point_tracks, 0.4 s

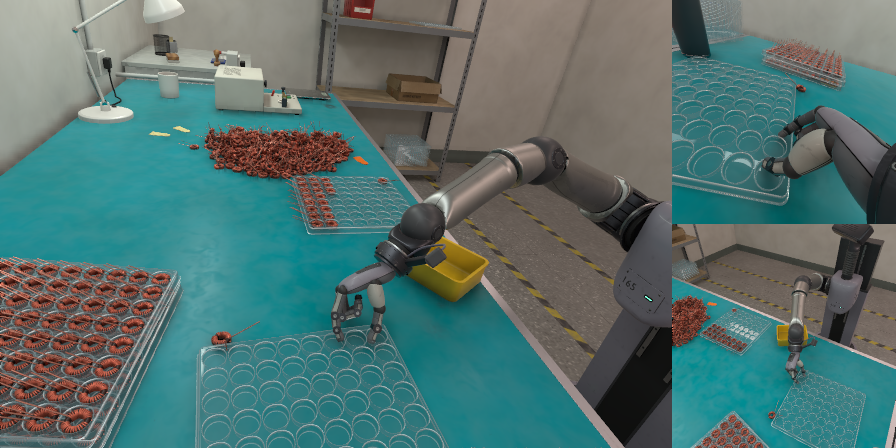R 28 166 593, -8 99 -11, -99 -9 -6, 22, tips 12 15 104, 13 61 105, 5 38 53, -8 36 47. Camera 449, 11 -86 -49
0: (359.9, 253.8, 0.606)
1: (367.7, 334.8, 0.595)
2: (340.1, 332.8, 0.592)
3: (0.012, 0.015, 0.104)
4: (0.013, 0.061, 0.105)
5: (0.005, 0.038, 0.053)
6: (-0.008, 0.036, 0.047)

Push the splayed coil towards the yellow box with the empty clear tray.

0: (362.1, 258.0, 0.598)
1: (360.4, 340.0, 0.585)
2: (342.5, 337.4, 0.586)
3: (0.016, 0.024, 0.103)
4: (0.013, 0.053, 0.104)
6: (-0.008, 0.036, 0.046)
